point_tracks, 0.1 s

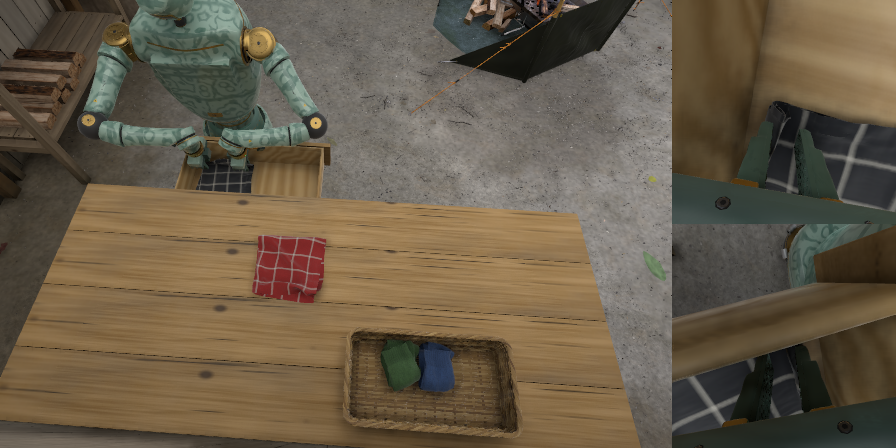R -515 -241 1511, 0 25 97, 5 -97 25, 22. L -355 -231 1507, 0 26 97, -7 96 -26, 22. Base. Camera 1900, 1 -48 -88
0: (194.2, 148.9, 1.395)
1: (204.3, 167.2, 1.506)
2: (205.7, 157.4, 1.516)
10: (237.5, 150.9, 1.391)
11: (244.4, 169.3, 1.501)
12: (245.7, 159.5, 1.512)
base: (0.000, 0.000, 0.000)

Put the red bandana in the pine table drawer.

0: (192.8, 145.4, 1.381)
1: (202.8, 165.0, 1.491)
2: (204.5, 154.4, 1.503)
10: (237.1, 147.6, 1.378)
11: (243.8, 166.8, 1.488)
12: (245.3, 156.9, 1.499)
